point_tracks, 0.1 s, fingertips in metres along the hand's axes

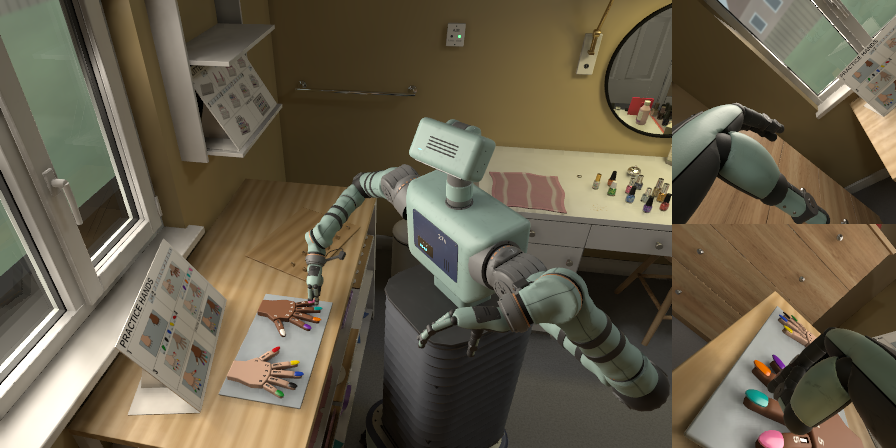R -61 245 1566, 4 95 31, -27 31 -91, 0, tips 17 37 67, 15 39 104, 5 37 63. L 194 212 869, -39 76 51, 92 30 26, 81, tips 13 10 103, 18 -89 104, 3 -90 105. Base. Camera 1930, -3 -82 -58
0: (313.4, 265.8, 1.528)
1: (316.4, 299.6, 1.575)
2: (314.4, 302.5, 1.557)
3 thumb: (0.017, 0.037, 0.067)
4 index: (0.015, 0.039, 0.104)
5 middle: (0.005, 0.037, 0.063)
10: (483.9, 297.4, 0.808)
11: (470.8, 351.3, 0.883)
12: (421.1, 337.9, 0.856)
13 thumb: (0.013, 0.010, 0.103)
14 index: (0.018, -0.089, 0.104)
15 middle: (0.003, -0.090, 0.105)
base: (0.000, 0.000, 0.000)

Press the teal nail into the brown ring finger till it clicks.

0: (313.5, 267.9, 1.537)
1: (316.6, 301.7, 1.582)
2: (314.7, 304.5, 1.564)
3 thumb: (0.017, 0.038, 0.067)
4 index: (0.015, 0.040, 0.105)
10: (483.9, 297.6, 0.808)
11: (470.8, 351.4, 0.883)
12: (421.2, 338.1, 0.856)
